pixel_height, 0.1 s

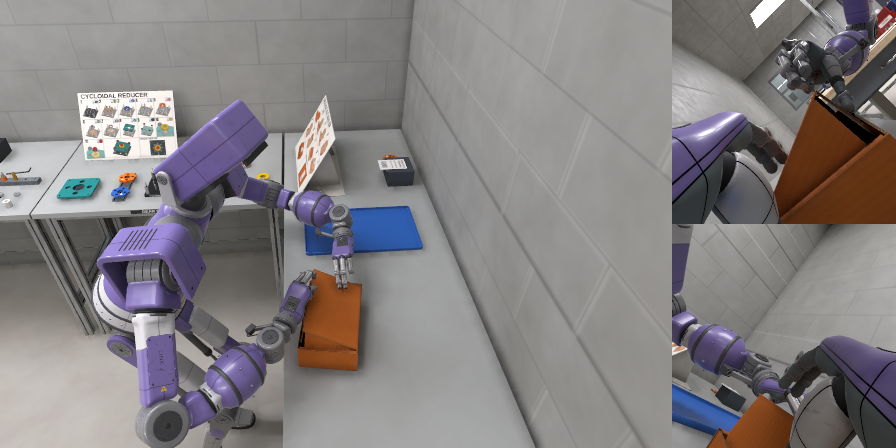R -78 958 897, 34 57 75, 24 -82 52, 74, tips 14 2 124, 24 90 125, 6 90 125, -10 40 66. L 26 1001 973, 15 78 -61, 8 60 79, 74, tips 15 -3 124, 23 -92 125, 6 -91 125, -10 -41 66. Base. Camera 1093, 0 62 78, 100 0 0

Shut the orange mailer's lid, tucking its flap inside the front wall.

R300288142500500500499t496500500m500499500r500500500 L341282086505501499499t500500500i501503500m500500500r500500500 B500500500
